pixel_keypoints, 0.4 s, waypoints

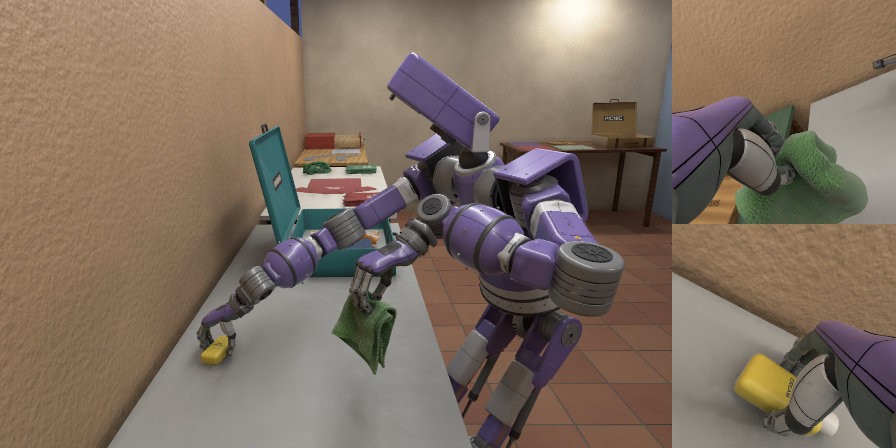R -309 326 1266, -5 95 30, -97 -12 22, 48, tips 15 15 124, 21 78 126, 4 78 125, -13 78 122. L 62 158 962, -20 96 19, 91 11 40, 5, tips 14 -39 123, 20 -60 126, 3 -59 125, -13 -55 122. Base. Camera 683, -2 -96 -28

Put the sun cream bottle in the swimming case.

R381623500391687502373682498t501517498i500491499m500497500r500496499 L543531500535617499525616501t504473487i500519492m501510496r500502499 B500500500
